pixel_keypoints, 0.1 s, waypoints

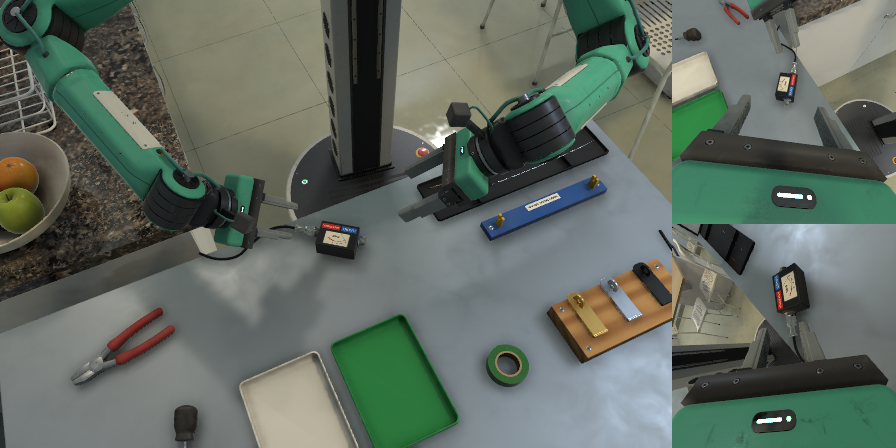R -85 -6 930, 72 15 68, -18 98 -2, 40. L 116 -50 836, -73 36 58, 18 -73 67, 87. Camera 1740, -4 -53 -85

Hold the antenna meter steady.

R390476501453467500447519501 L621411507561427511554497519
